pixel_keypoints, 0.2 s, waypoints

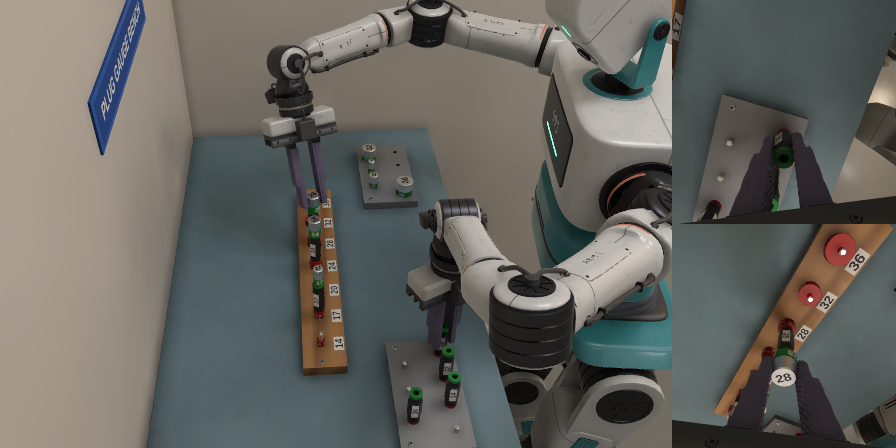R -45 -48 1389, 16 93 34, 90 -27 33, 27. L 178 190 1225, 1 76 65, 87 -32 36, 19. Base. Camera 991, 0 -76 -65

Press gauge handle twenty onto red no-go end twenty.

R467372502469467504486459501 L610592500610662499596671502
